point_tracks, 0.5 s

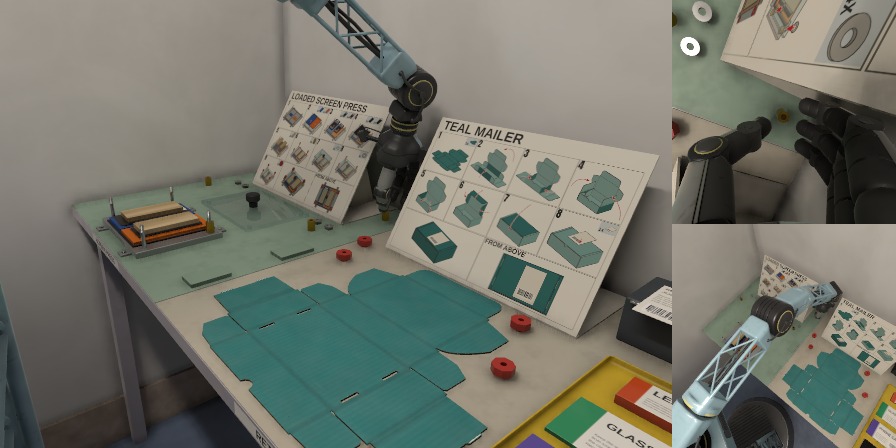R 128 -62 1191, -11 82 57, 48 -45 75, 31, tips 0 -29 176, 30 27 178, 0 26 179, -30 27 178. Base. Camera 435, 1 -93 -37
0: (397.3, 152.5, 1.123)
1: (383.9, 201.8, 1.172)
2: (392.5, 192.9, 1.211)
3: (0.000, -0.029, 0.176)
4: (0.030, 0.027, 0.178)
5: (0.000, 0.026, 0.179)
6: (-0.030, 0.027, 0.178)
base: (0.000, 0.000, 0.000)

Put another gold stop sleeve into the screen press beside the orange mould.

0: (394.9, 163.7, 1.139)
1: (381.8, 212.0, 1.188)
2: (390.4, 202.8, 1.226)
4: (0.030, 0.026, 0.178)
5: (0.000, 0.026, 0.178)
6: (-0.030, 0.026, 0.178)
